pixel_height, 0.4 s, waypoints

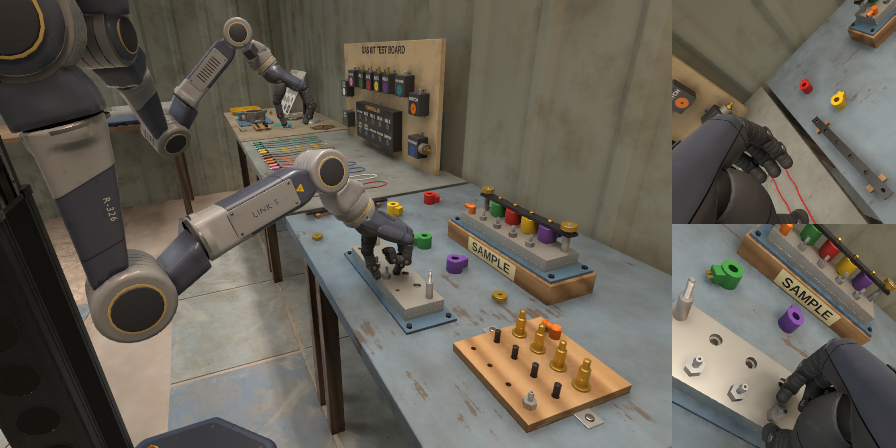R 72 380 630, 0 100 0, 95 0 30, 11, tips 16 28 124, 15 66 126, 6 43 73, -10 40 64, -22 40 58. L -115 174 1055, 0 100 0, -99 0 -15, 39, tips 15 -20 124, 21 -75 125, 4 -74 125, -12 -75 122, -27 -77 109. Base. Camera 425, -2 41 91, 100 5 0

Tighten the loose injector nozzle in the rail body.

R386270044499419500499t499501500i499499500m499500501r500500501l500500501 L294119251t500500500i500500500m500500500l500500500 B500500500
